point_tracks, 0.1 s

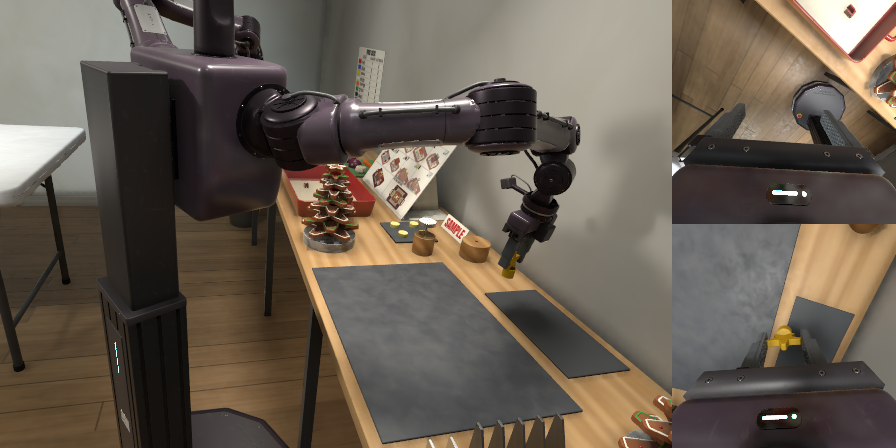R 388 77 959, -19 83 52, 81 -17 57, 46. L -280 -300 1354, -10 91 40, 72 35 -60, 110. Base. Camera 555, 10 -91 -40
0: (534.4, 212.1, 0.896)
1: (502.0, 261.4, 0.940)
2: (519.4, 254.9, 0.978)
10: (245.8, 86.7, 1.306)
11: (257.8, 131.3, 1.315)
12: (233.0, 122.3, 1.393)
base: (0.000, 0.000, 0.000)

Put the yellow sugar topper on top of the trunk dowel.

0: (513.7, 197.3, 0.915)
1: (484.0, 247.0, 0.955)
2: (497.3, 240.0, 0.996)
10: (245.8, 86.7, 1.306)
11: (257.8, 131.2, 1.315)
12: (233.1, 122.3, 1.394)
